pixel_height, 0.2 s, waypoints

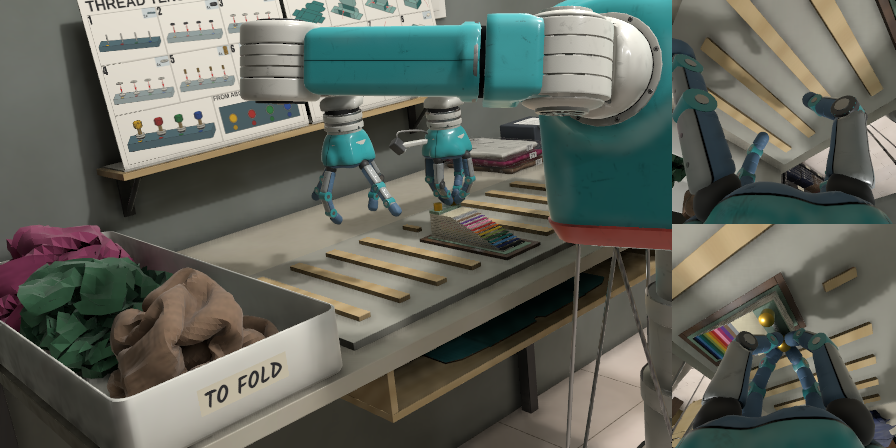R 156 374 1394, 0 100 1, 55 -1 83, 9, tips 0 -11 122, 11 0 123, 0 12 122, -11 0 122. L -13 332 1232, 0 100 1, 77 -1 64, 57, tips 0 35 124, 97 0 108, 0 -36 123, -95 0 110. Base. Camera 456, -4 27 96, 99 13 0

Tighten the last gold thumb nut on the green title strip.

R450196083500511500491t500517489i475501482m500476483r525501482 L354209125500500500501t500501499i500500500m500499500r499500499 B500500500
